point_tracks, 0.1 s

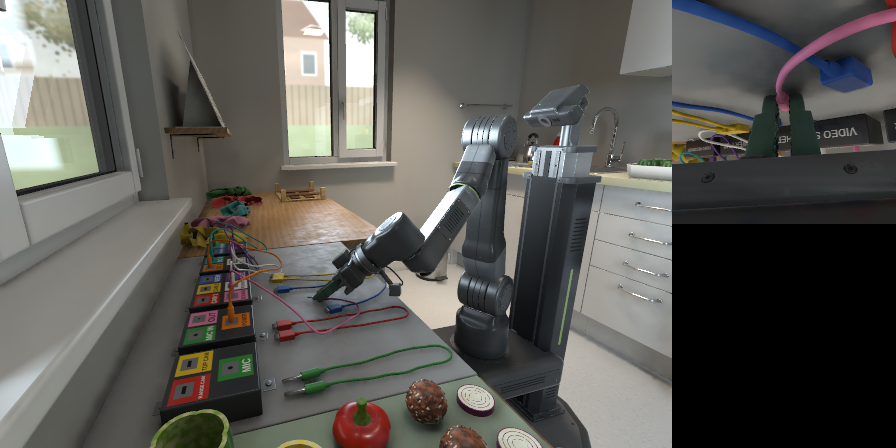R -32 159 742, -71 61 35, -25 24 -94, 8. Base. Camera 1103, -2 -97 -25
0: (360.0, 263.2, 0.700)
1: (322.7, 290.7, 0.755)
2: (319.1, 296.2, 0.728)
base: (0.000, 0.000, 0.000)

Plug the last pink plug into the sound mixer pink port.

0: (359.8, 259.3, 0.698)
1: (322.0, 287.9, 0.749)
2: (319.4, 291.8, 0.731)
